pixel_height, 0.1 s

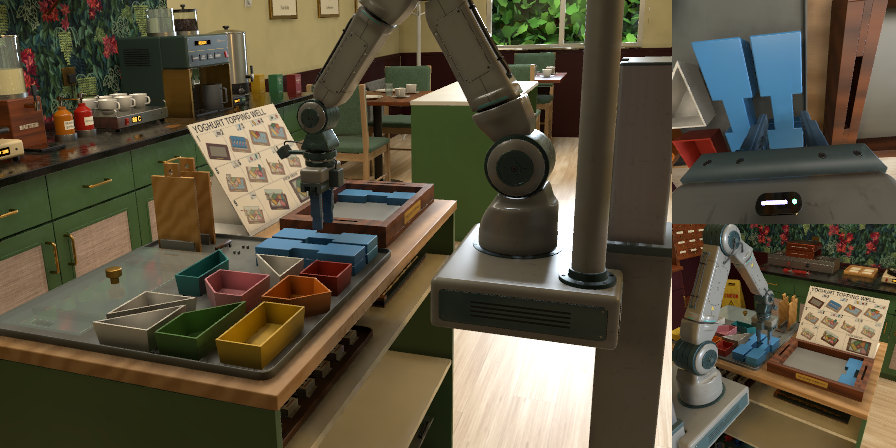R -43 412 1445, 0 100 0, 38 0 93, 47. Base. Camera 493, -1 28 96, 100 4 0

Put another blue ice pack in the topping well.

R322222077500500500500 B500500500
